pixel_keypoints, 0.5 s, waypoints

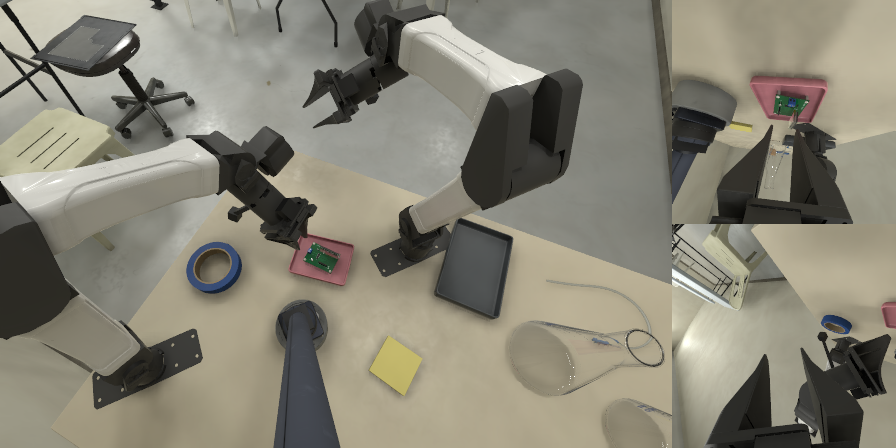R -47 -223 591, -87 36 34, 45 86 23, 42. L -78 35 604, 60 60 53, 45 -80 40, 28. Camera 626, 0 -46 -89

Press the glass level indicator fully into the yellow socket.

R529290500 L407459445459503451447531450
